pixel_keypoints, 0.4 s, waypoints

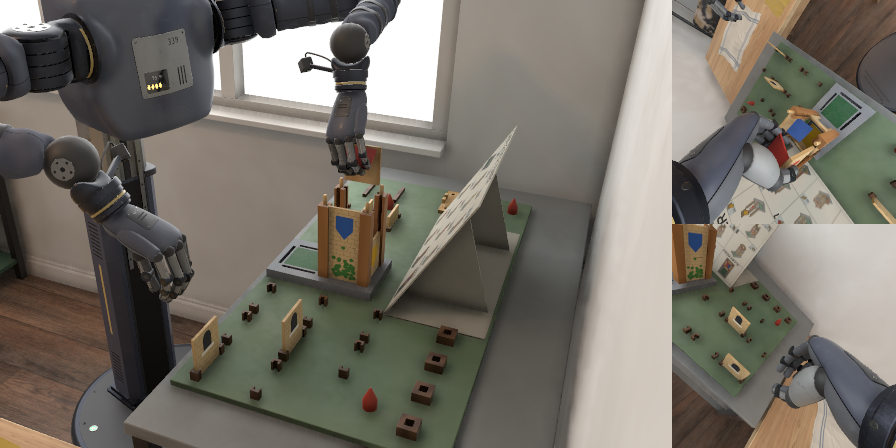R -256 90 1012, -1 88 48, 98 10 -14, 17, tips 15 31 125, 21 63 125, 4 62 126, -13 63 121, -28 65 109. L 36 -122 1312, 34 70 63, 41 -71 57, 33, tips 15 -22 124, 21 -71 125, 4 -68 124, -12 -74 122, -27 -69 109. Base. Camera 784, 2 -88 -48

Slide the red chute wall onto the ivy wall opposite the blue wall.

R320483500316586500341590500t500500500i500500500m500500500r500499500l500500500 L496342506521405502513425509t500489498i500508499m500500499r500504499l500501500
